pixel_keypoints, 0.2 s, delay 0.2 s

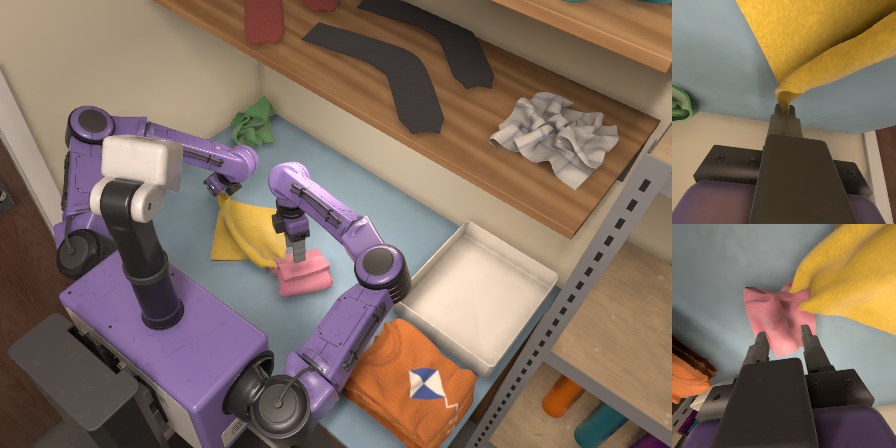R -98 61 1385, 2 75 67, -38 -61 70, 47. L -332 -98 1557, -48 23 85, -64 57 -52, 3. Base. Camera 1189, 4 -64 -76

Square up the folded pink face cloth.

R459460476464527488455496483 L392425500376448501380443499 B500500500
